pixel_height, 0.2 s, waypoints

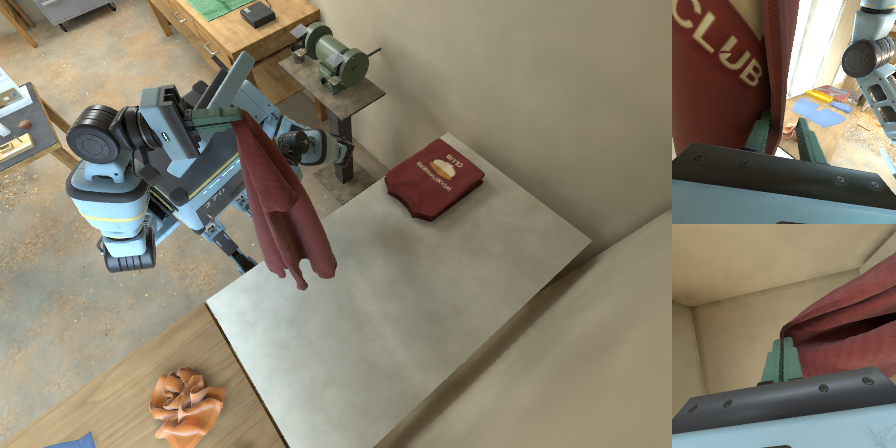R -192 377 407, 98 7 17, -6 100 -3, 2. L -237 757 480, -28 8 -96, -96 1 28, 35. Base. Camera 1215, -6 88 48, 100 7 0

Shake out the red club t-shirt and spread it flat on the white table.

R233116838500500500498 L269203458
